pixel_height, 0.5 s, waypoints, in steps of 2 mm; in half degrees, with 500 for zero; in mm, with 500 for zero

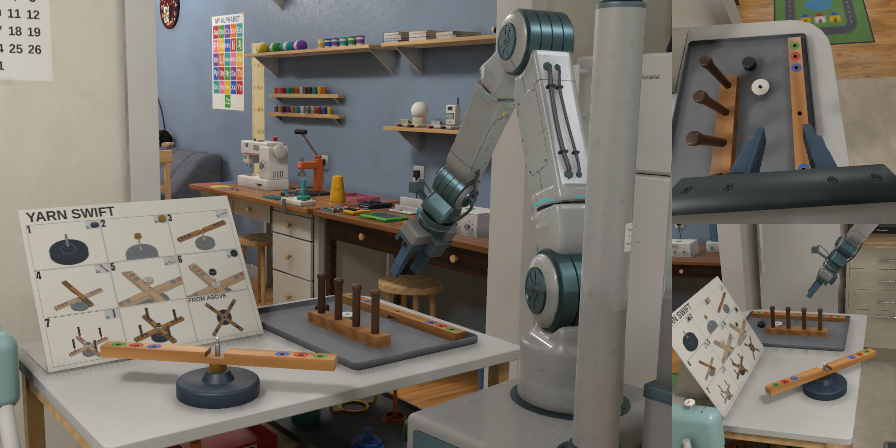R 145 342 1626, -36 81 47, 79 0 61, 44. Camera 1310, 0 15 99, 100 -1 0

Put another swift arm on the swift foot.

R412269481500501500500
